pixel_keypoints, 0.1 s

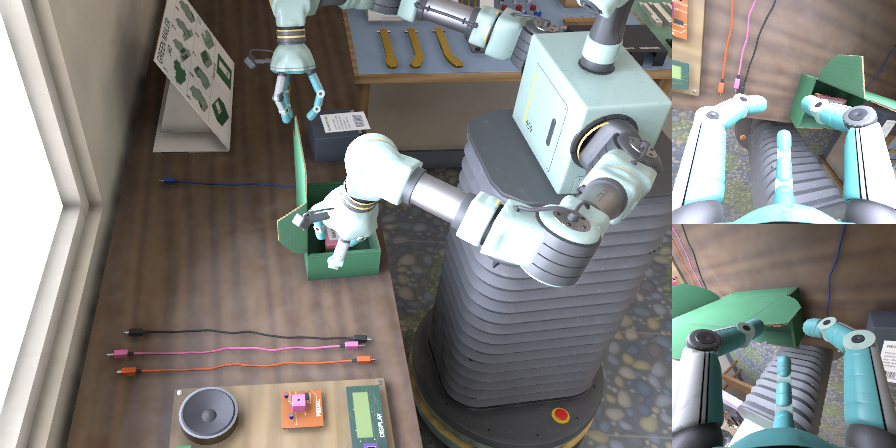R -88 -239 1506, 3 95 32, 53 -29 80, 48, tips 0 -32 146, 28 16 147, -28 16 146. L 0 35 1199, -23 51 83, -77 -61 16, 43, tips 0 30 147, 26 -15 147, -26 -15 146. Base. Camera 1892, 3 -72 -69

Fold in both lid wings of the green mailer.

R445246498442334492457326500t500499500i500500500m500500500 L490455521470480528485524521t500500500i500499500m500500500 B500500500
